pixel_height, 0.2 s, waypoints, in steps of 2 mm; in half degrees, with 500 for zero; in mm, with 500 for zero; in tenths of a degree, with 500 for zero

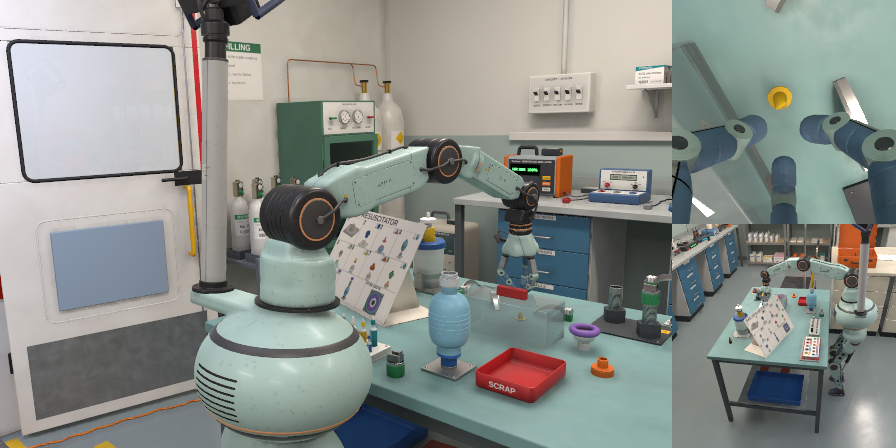R 490 465 1546, 5 100 6, 99 -4 -10, 27, tips 0 -22 147, 18 10 146, -18 11 147. Base. Camera 1342, -1 18 98, 100 3 0

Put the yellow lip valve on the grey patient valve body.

R520297421501512500501t500499500i500501500m499500500 B500500500
